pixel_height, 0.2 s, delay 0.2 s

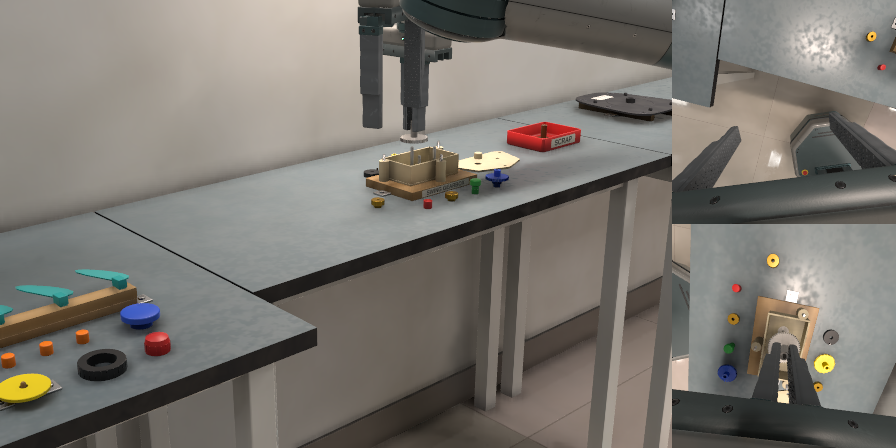R 135 375 1606, 1 100 0, -68 0 73, 11. L 74 262 1216, 0 100 0, 44 0 90, 128. Camera 491, 0 33 94, 100 1 0

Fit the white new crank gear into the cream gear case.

R412125114499505501489 L393107229500500500500
